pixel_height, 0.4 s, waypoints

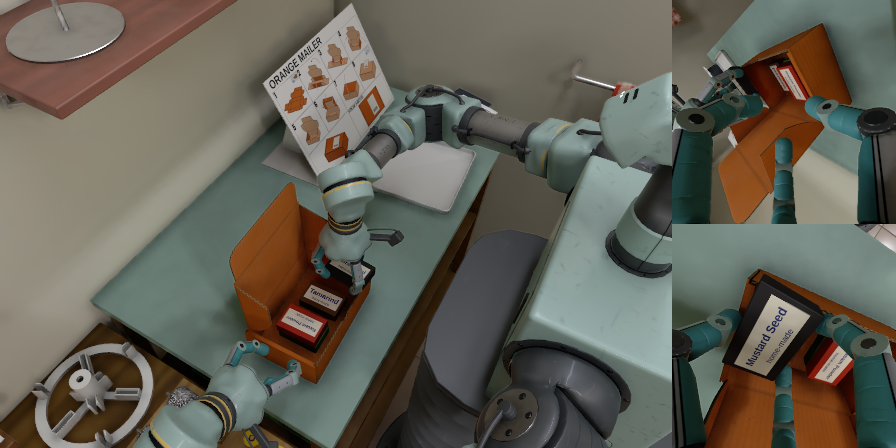R 13 819 566, 1 100 0, -57 0 -82, 66, tips 0 -49 147, 32 18 151, -32 18 151. L -104 774 351, 38 61 69, -29 79 -54, 44, tips 0 30 146, 26 -15 147, -26 -15 146. Base. Camera 933, 0 76 64, 100 1 0

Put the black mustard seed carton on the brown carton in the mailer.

R318295056499486501485t500504499i499497500m501497499 L273366159500500500499t500500500i500500500m500500500 B500500500
